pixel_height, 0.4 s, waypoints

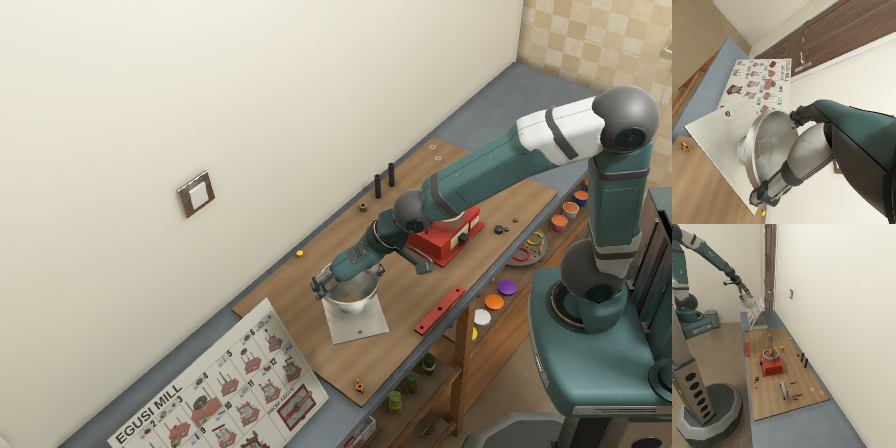R -56 1003 829, -12 94 33, -94 0 -35, 96, tips 17 -16 121, 22 112 121, 4 110 124. Base. Camera 1378, -6 71 70, 100 8 0

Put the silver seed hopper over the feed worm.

R348283378499499500500t498514503i499490503m500487502 B500500500
